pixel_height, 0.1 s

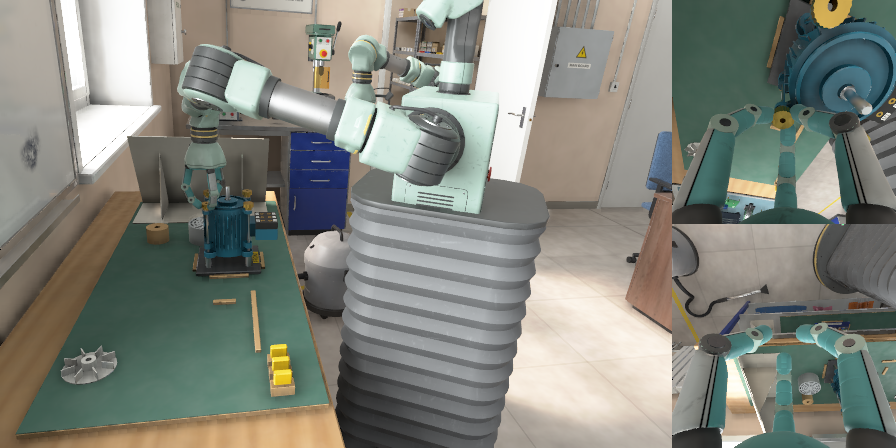R 84 261 1476, 0 100 0, -36 -1 -93, 31, tips 0 -23 147, 20 12 146, -20 12 147. L -287 380 1076, 0 100 0, 48 0 87, 16, tips 0 16 146, 13 -12 146, -15 -3 145. Base. Camera 576, 2 36 93, 100 -6 0

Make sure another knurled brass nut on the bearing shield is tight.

R357132315500500500501t500500500i499500500m500500500 L206202197500501500485t499489495i488513492m516499493 B500500500
